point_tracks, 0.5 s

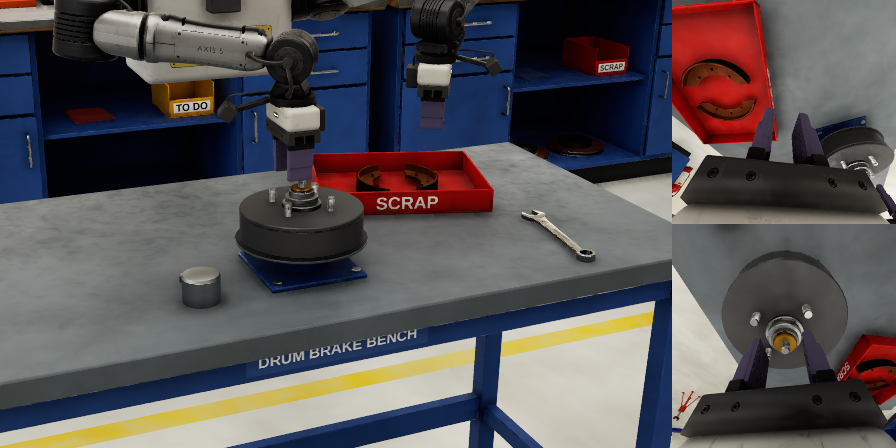R -67 -88 1641, -1 93 36, -41 -34 85, 44. L 168 -182 1843, -2 93 36, -15 35 -92, 25. Base. Camera 682, 1 -93 -36
0: (291.7, 90.5, 1.598)
1: (299.8, 172.4, 1.614)
2: (284.4, 160.4, 1.668)
10: (435.0, 49.8, 1.800)
11: (430.8, 121.8, 1.822)
12: (432.4, 115.0, 1.864)
base: (0.000, 0.000, 0.000)

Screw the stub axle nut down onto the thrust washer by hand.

0: (221.4, 117.4, 1.575)
1: (228.8, 198.7, 1.597)
2: (218.5, 188.5, 1.639)
10: (434.8, 49.9, 1.800)
11: (430.6, 121.9, 1.822)
12: (432.2, 115.0, 1.864)
